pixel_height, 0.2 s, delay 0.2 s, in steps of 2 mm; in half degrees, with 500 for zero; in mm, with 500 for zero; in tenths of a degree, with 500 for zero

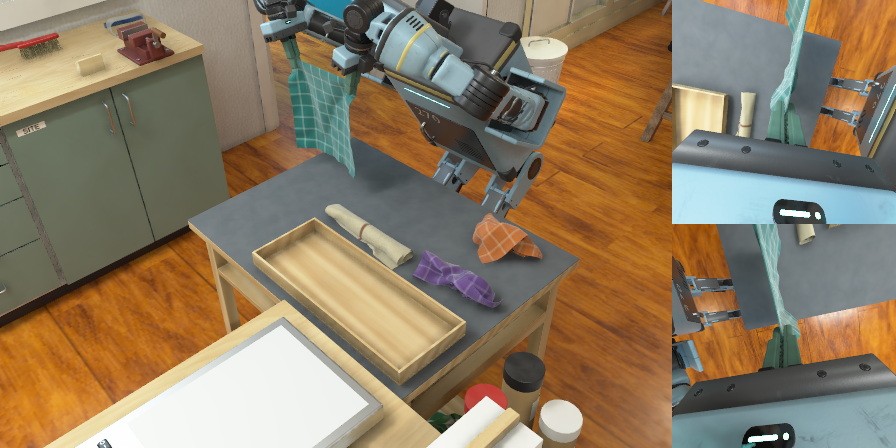R -149 733 1628, 23 94 -26, -76 1 -65, 2. L -6 731 1464, -17 96 21, 76 -1 64, 2. Base. Camera 1890, -4 62 79, 100 6 0

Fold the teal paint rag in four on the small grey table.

R295062579500500500502 L350087580500500500503 B500500500
